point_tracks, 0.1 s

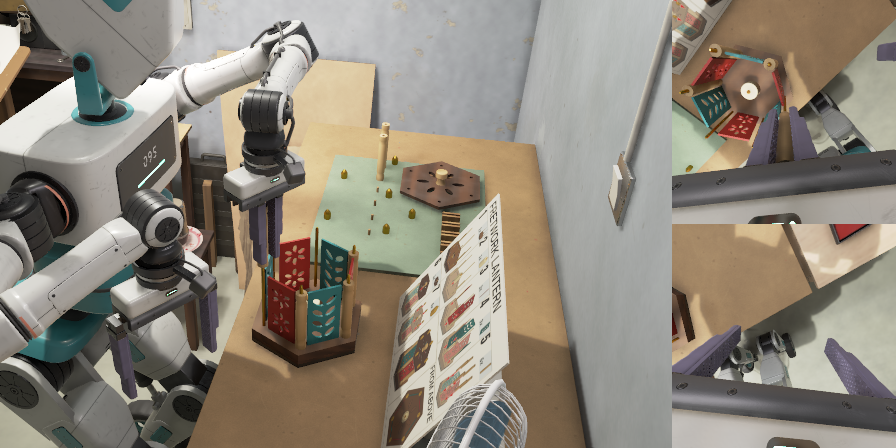R -242 206 1102, -4 83 56, -71 37 -59, 128. L -116 47 1253, -4 83 56, -72 37 -59, 17. Base. Camera 948, 4 -83 -56
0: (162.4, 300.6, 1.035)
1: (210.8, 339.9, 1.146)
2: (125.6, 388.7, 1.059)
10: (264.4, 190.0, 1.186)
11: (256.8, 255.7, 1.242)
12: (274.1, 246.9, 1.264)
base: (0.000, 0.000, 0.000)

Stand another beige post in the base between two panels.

0: (162.4, 300.6, 1.035)
1: (210.8, 339.9, 1.146)
2: (125.7, 388.7, 1.059)
10: (264.4, 192.1, 1.188)
11: (260.9, 255.6, 1.249)
12: (270.2, 250.8, 1.261)
